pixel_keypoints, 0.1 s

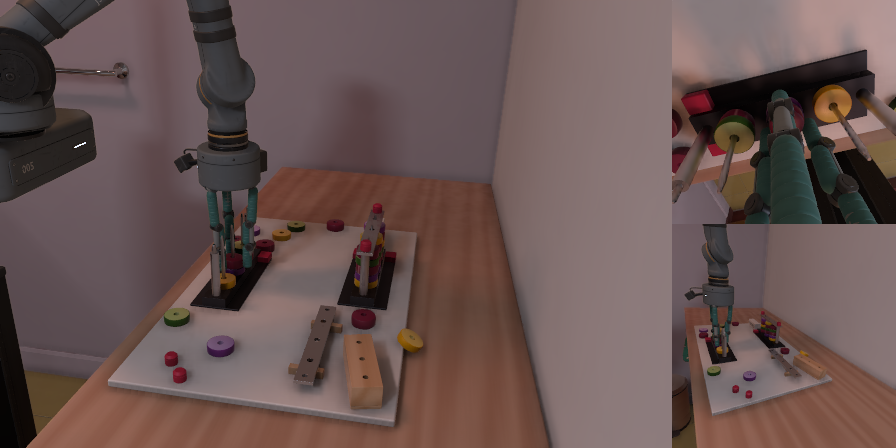R -178 58 1027, -3 92 38, 34 37 -87, 34. Base. Camera 504, 3 -93 -38

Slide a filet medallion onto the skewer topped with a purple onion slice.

R395458503395546501400564506 B500500500
